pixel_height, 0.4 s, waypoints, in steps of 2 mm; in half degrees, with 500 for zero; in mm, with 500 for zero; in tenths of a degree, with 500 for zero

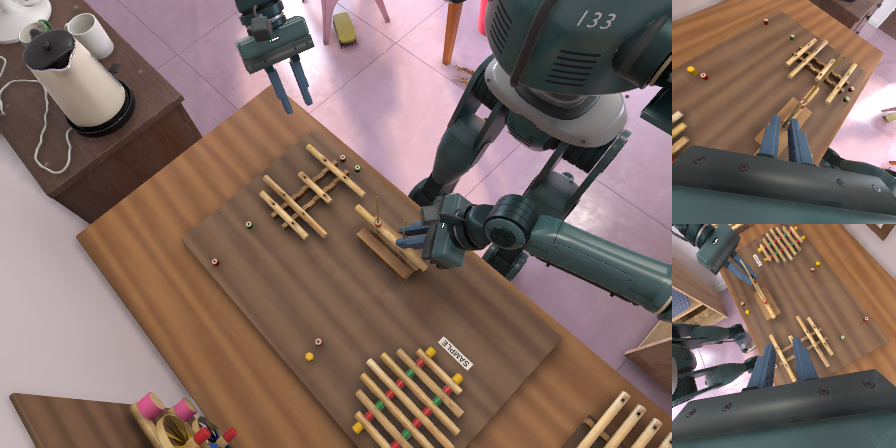R -129 606 502, 24 82 -52, -91 0 -42, 25. L 45 753 308, -67 72 21, 29 -1 96, 13. Base. Camera 1721, -9 91 41, 99 10 0

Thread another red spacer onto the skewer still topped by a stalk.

R296101557500500500500 L404242470500500500487 B500500500
